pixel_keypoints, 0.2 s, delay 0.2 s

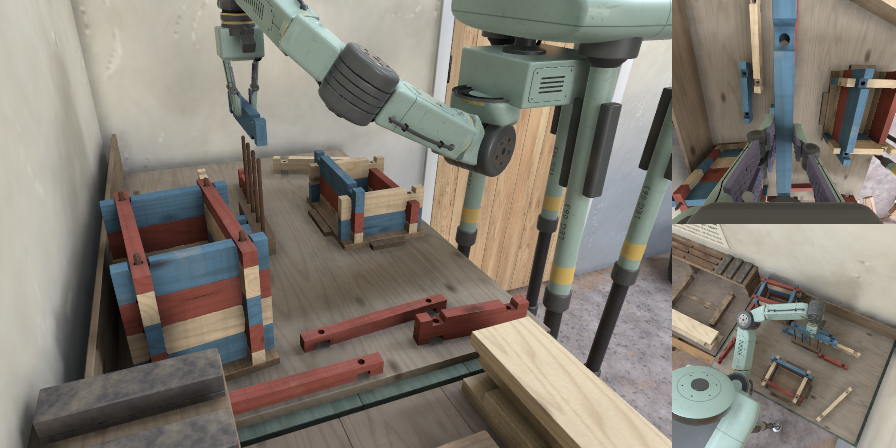R -186 -243 968, -1 88 47, 93 -17 34, 19. Base. Camera 1340, 1 -88 -47

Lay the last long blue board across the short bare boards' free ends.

R405226498402320500417319497 B444551500
